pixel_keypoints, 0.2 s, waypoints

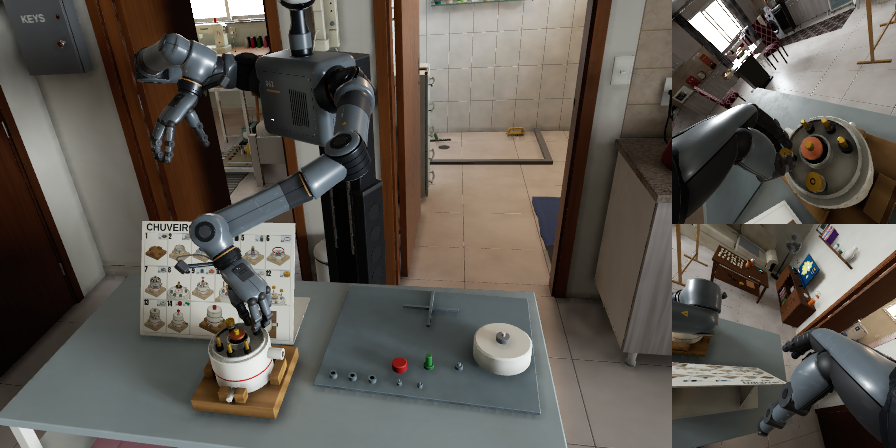R -373 -184 1288, 9 87 48, -66 41 -63, 96, tips 17 -13 122, 29 106 123, 6 107 125, -18 107 121. L -183 215 1137, 9 87 48, -79 -23 57, 10, tips 17 -35 123, 25 -60 124, 6 -62 124, -13 -41 59. Camera 1717, -8 -87 -48

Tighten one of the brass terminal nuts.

R339317500369377500330399500 L407576501415640500418647501t500487496i500505499m500507497r500500499
